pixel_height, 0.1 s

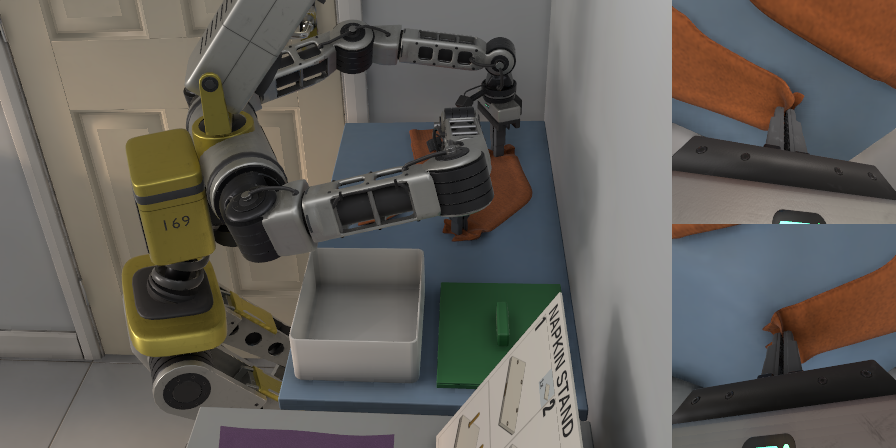R 155 920 1318, 0 100 0, 78 0 63, 3. L 265 920 1588, 0 100 0, -25 0 97, 3. Base. Camera 936, -4 56 83, 100 8 0

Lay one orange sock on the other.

R456214038500500500503 L495139038500500500497 B500500500
